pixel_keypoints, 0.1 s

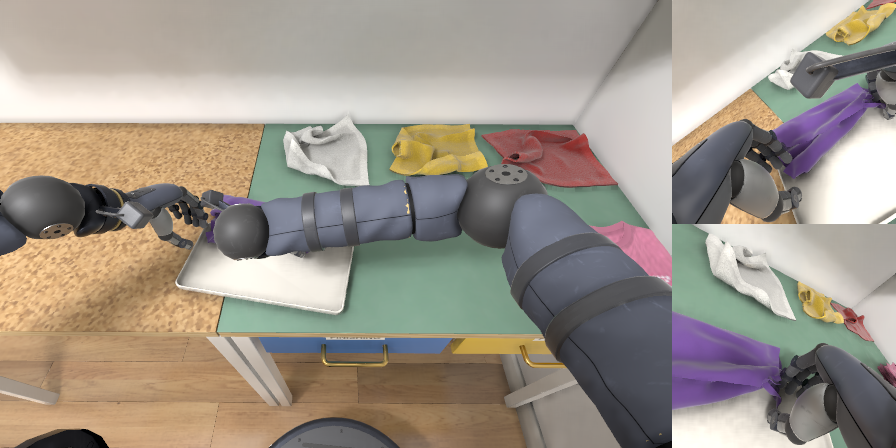R -55 38 627, 6 55 83, 61 -68 40, 26, tips 15 26 124, 21 67 125, 4 68 126, -13 68 121, -28 70 110. L -254 14 578, 21 59 78, -26 80 -54, 30, tips 15 -24 124, 21 -69 125, 4 -70 125, -12 -70 121, -27 -72 109. Base. Head 5 52. Camera 1346, 0 -62 -79

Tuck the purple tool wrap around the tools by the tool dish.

R461474503462544501479516505t500499500i500500500m500500500r500500500l500500500 L313442500351526502363496497t500500499i500500500m500500500r500500500l500500500 B500500500
